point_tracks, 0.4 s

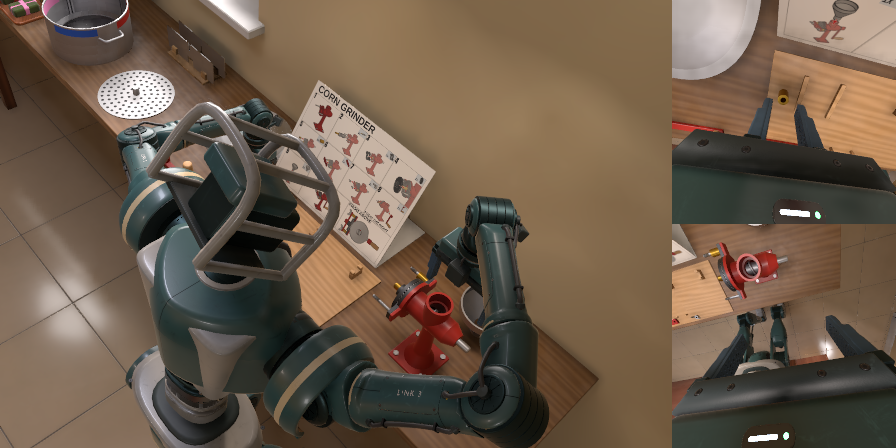R 212 123 1162, -10 64 77, 66 62 -43, 110. L -214 -133 1781, -11 64 76, 66 62 -42, 32. Base. Camera 2154, 10 -64 -76
0: (474.7, 252.1, 1.070)
1: (429.9, 269.5, 1.189)
2: (485.1, 319.0, 1.134)
10: (255.8, 140.1, 1.690)
11: (260.9, 178.8, 1.770)
12: (249.0, 167.3, 1.792)
base: (0.000, 0.000, 0.000)

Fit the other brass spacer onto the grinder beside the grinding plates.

10: (255.3, 150.0, 1.714)
11: (260.4, 187.7, 1.795)
12: (248.6, 176.3, 1.817)
